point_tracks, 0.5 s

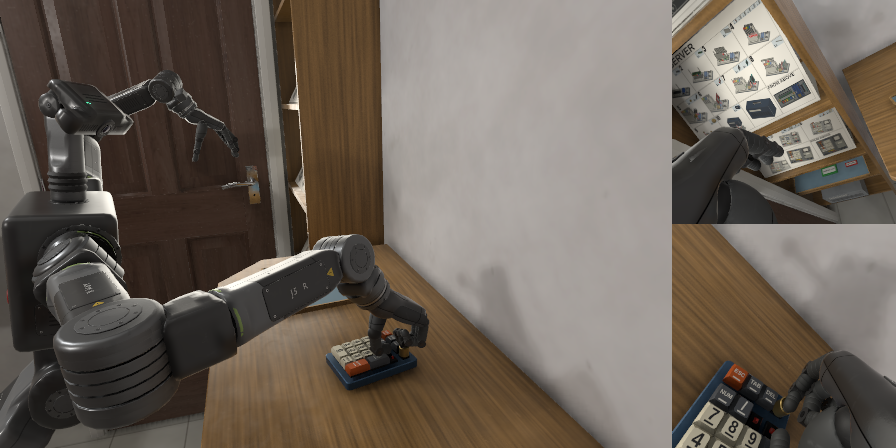R 103 219 706, 2 96 28, 91 -14 39, 8, tips 17 30 106, 18 61 106, 6 43 74, -10 40 66, -21 39 59. L -350 -200 1209, 5 96 29, -87 19 -46, 96, tips 15 12 123, 21 -106 124, 4 -106 125, -13 -107 122, -28 -104 102. Base. Camera 451, -5 -96 -29
0: (396.8, 287.2, 0.673)
1: (388.5, 353.7, 0.701)
2: (402.3, 349.5, 0.712)
3: (0.017, 0.030, 0.106)
4: (0.018, 0.061, 0.106)
5: (0.006, 0.043, 0.074)
6: (-0.010, 0.040, 0.066)
7: (-0.021, 0.039, 0.059)
10: (209.1, 111.7, 1.174)
11: (194.5, 156.5, 1.182)
12: (234.4, 152.1, 1.235)
13: (0.015, 0.012, 0.123)
14: (0.021, -0.106, 0.124)
15: (0.004, -0.106, 0.125)
16: (-0.013, -0.107, 0.122)
17: (-0.028, -0.104, 0.102)
base: (0.000, 0.000, 0.000)

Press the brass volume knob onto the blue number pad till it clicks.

0: (395.0, 279.2, 0.675)
1: (383.2, 346.9, 0.699)
2: (399.9, 342.6, 0.713)
3: (0.017, 0.030, 0.107)
4: (0.015, 0.073, 0.115)
5: (0.006, 0.044, 0.074)
10: (210.3, 111.7, 1.173)
11: (195.6, 156.4, 1.181)
12: (235.5, 152.1, 1.235)
